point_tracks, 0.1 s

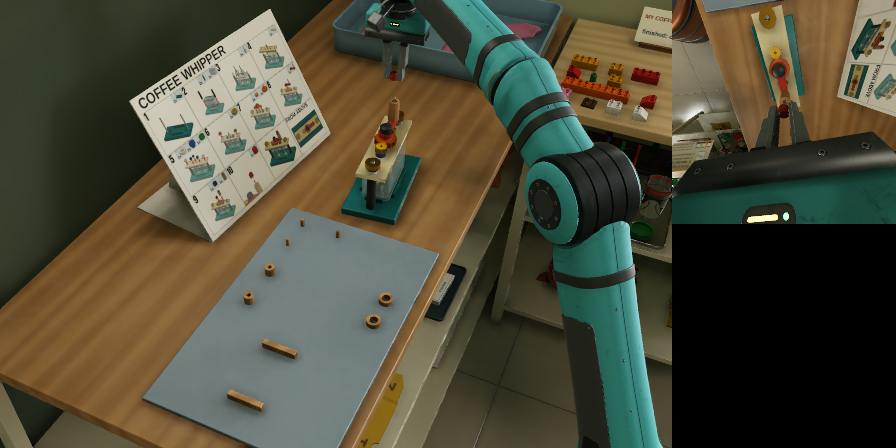R 110 -286 1422, -2 77 63, -95 -22 23, 15. Camera 980, 1 -75 -67
0: (398.1, 10.7, 1.346)
1: (402.2, 72.9, 1.418)
2: (384.4, 69.7, 1.426)

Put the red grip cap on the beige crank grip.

0: (399.4, 19.5, 1.372)
1: (399.7, 79.4, 1.446)
2: (389.7, 77.6, 1.450)
